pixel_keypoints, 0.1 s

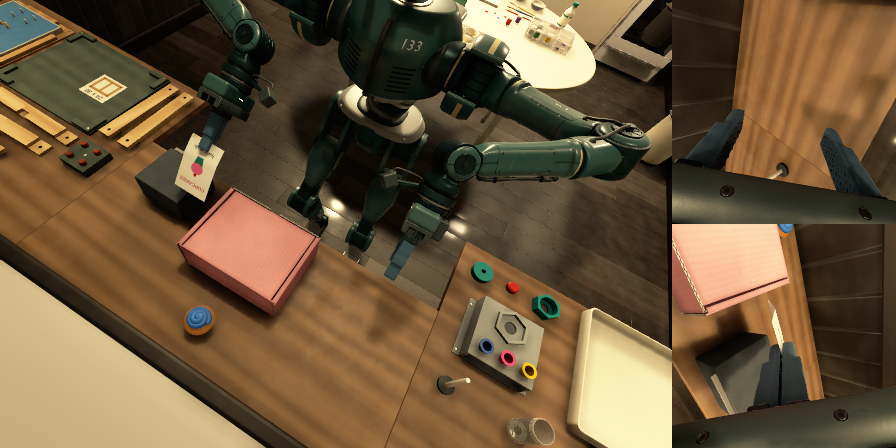R -251 -154 649, -48 86 16, -20 7 -98, 0. L 107 73 609, -43 85 30, 26 -20 94, 76. Base. Camera 715, 16 -50 -85

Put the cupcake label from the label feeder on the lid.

R414322474390410470386409478 L591473500 B500500500
